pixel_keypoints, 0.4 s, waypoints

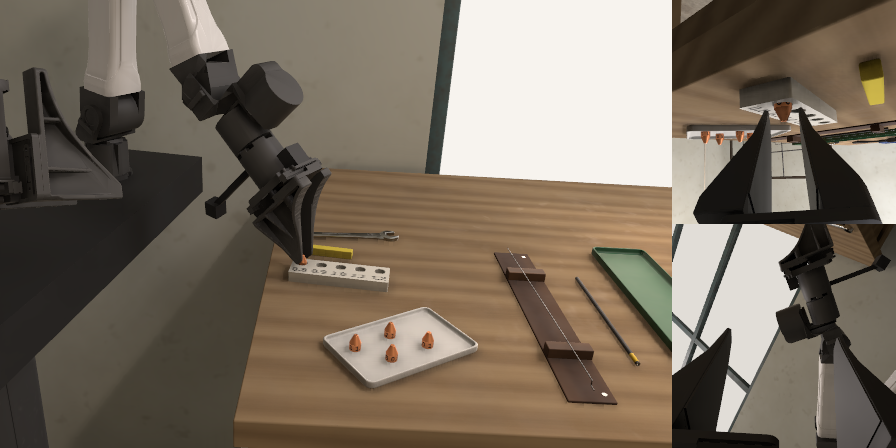R -223 -26 574, 64 -7 76, -76 5 65, 75. L -48 37 856, 59 81 -5, 50 -31 80, 21. Camera 403, 6 -92 -39

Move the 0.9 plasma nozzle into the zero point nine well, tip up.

L411435501473534500456551500
